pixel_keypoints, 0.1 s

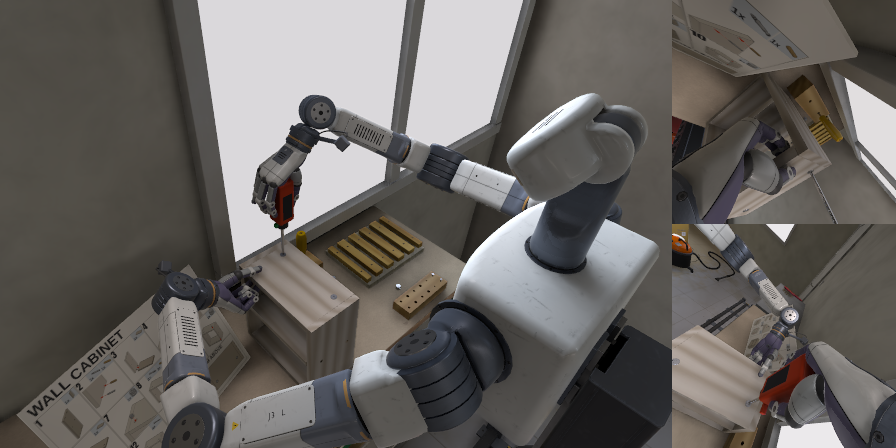R -121 -37 1016, -8 80 60, -72 36 -59, 36, tips 14 18 124, 21 69 125, 4 70 125, -13 64 122, -28 88 110. L -183 119 1072, 72 -47 51, 0 -74 -67, 10, tips 15 -33 124, 23 -58 125, 6 -58 125, -10 -43 56, -22 -42 51. Base. Camera 1031, 4 -77 -64

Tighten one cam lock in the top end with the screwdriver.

R444407507451472503437481512t501534490i499477492m500486495r501496499l500501500 L378621505421575509421584502t504461480i498509497m499510495r500501501l500500500 B500500500
